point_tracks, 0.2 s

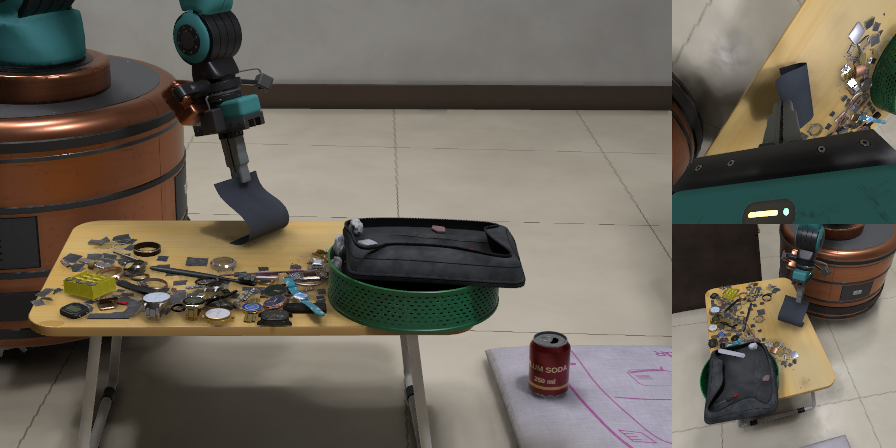R -151 -77 1774, 21 96 18, 78 -6 -62, 2. Camera 923, 1 -94 -35
0: (222.1, 100.1, 1.753)
1: (234.7, 174.9, 1.781)
2: (244.6, 173.7, 1.768)

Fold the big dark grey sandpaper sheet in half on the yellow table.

0: (222.8, 105.6, 1.755)
1: (236.7, 180.1, 1.782)
2: (245.9, 178.9, 1.769)
